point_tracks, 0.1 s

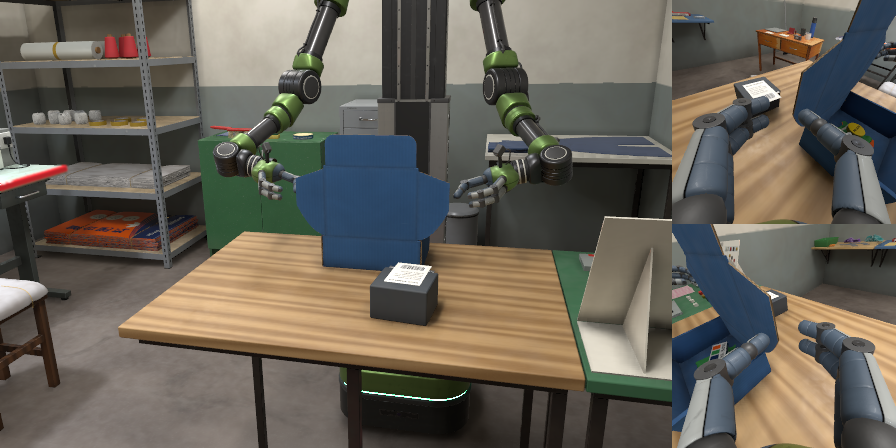R -125 -85 1464, 50 47 -72, -86 18 -48, 32, tips 0 -25 145, 12 24 147, -12 24 147. L 307 -65 1352, -82 42 -38, -51 -25 82, 32, tips 0 25 145, 12 -24 147, -12 -24 147. Base. Camera 1344, -2 -95 -30
0: (266.0, 170.3, 1.551)
1: (294.8, 187.9, 1.477)
2: (276.5, 191.1, 1.452)
3: (0.000, -0.025, 0.145)
4: (0.012, 0.024, 0.147)
5: (-0.012, 0.024, 0.147)
10: (502.3, 175.6, 1.398)
11: (458.3, 193.2, 1.373)
12: (473.6, 197.9, 1.331)
13: (0.000, 0.025, 0.145)
14: (0.012, -0.024, 0.147)
15: (-0.012, -0.024, 0.147)
base: (0.000, 0.000, 0.000)

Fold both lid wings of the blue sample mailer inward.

0: (266.7, 170.5, 1.551)
1: (295.6, 188.1, 1.476)
2: (277.1, 191.3, 1.452)
5: (-0.012, 0.024, 0.146)
10: (501.1, 177.5, 1.401)
11: (457.1, 194.4, 1.376)
12: (472.3, 199.1, 1.333)
